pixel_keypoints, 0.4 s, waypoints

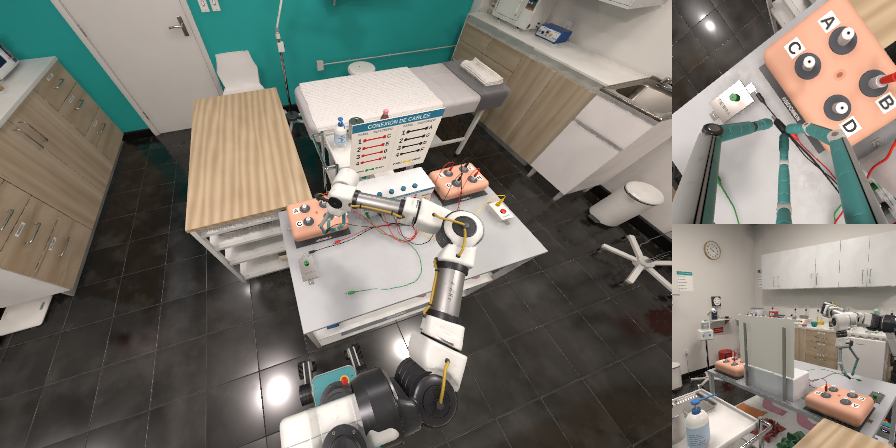R -31 19 986, -22 54 81, 73 -46 50, 17, tips 0 -26 200, 7 6 200, -8 5 201. Base. Camera 974, 0 -55 -84

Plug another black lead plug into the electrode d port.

R485467461488484492491478476t500500500i491499497m509500497 B500500500
